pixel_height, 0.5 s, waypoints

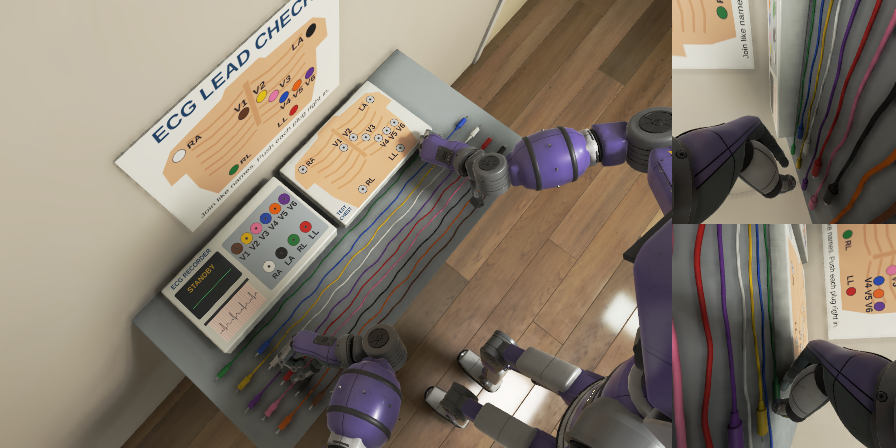R 232 1032 517, 12 71 70, -98 -2 20, 6, tips 16 32 124, 15 62 125, 6 44 74, -10 40 66. L -103 995 -14, -57 57 -60, 76 8 -65, 6, tips 15 -32 124, 15 -61 125, 6 -43 74, -10 -41 66. Base. Camera 1054, -1 96 29, 100 1 0

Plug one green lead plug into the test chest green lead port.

R436139014500502500501t500500500i500501500m500500500r500500500 L289370058500500499501t500500500i499499500m500500500r500500500 B499500501
